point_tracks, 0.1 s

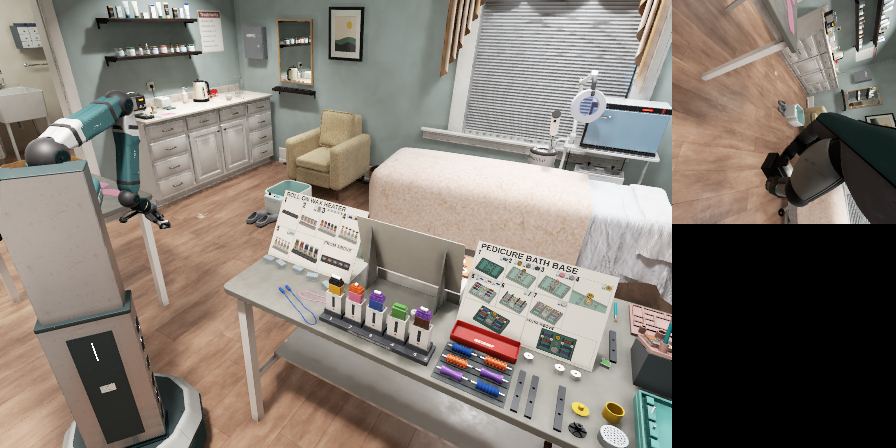R -772 3 1771, 45 71 54, -31 -44 84, 8, tips 15 31 124, 15 64 125, 7 45 63. Base. Camera 958, 1 -89 -46
0: (143.2, 204.0, 1.706)
1: (162.2, 225.1, 1.759)
2: (162.6, 222.3, 1.783)
3: (0.015, 0.031, 0.124)
4: (0.015, 0.064, 0.125)
5: (0.007, 0.045, 0.063)
base: (0.000, 0.000, 0.000)

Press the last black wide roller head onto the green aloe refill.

0: (143.3, 204.0, 1.707)
1: (162.4, 224.7, 1.763)
2: (162.6, 222.7, 1.780)
3: (0.018, 0.053, 0.116)
4: (0.019, 0.042, 0.116)
base: (-0.064, -0.004, 0.127)
